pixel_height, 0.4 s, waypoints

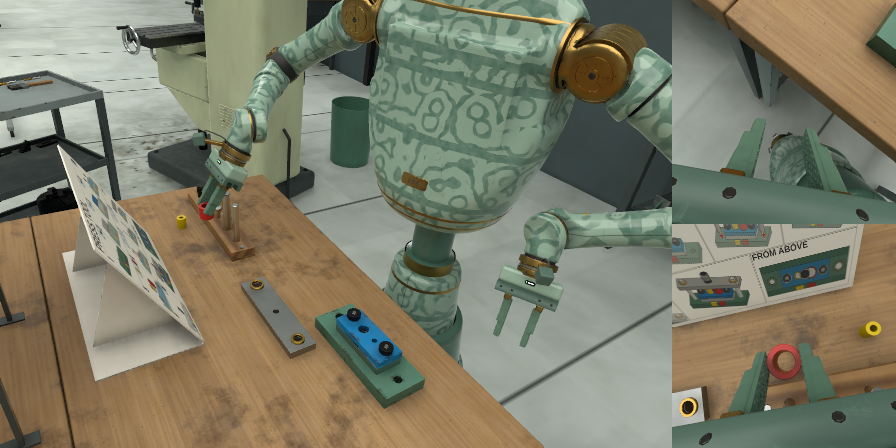R -251 569 972, -45 86 -26, -53 -2 85, 31. L 385 634 680, -24 88 -40, -85 1 52, 39. Base. Camera 699, 4 52 85, 100 -8 0

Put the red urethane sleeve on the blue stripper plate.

R246227138500471500497 L510334065 B500500500
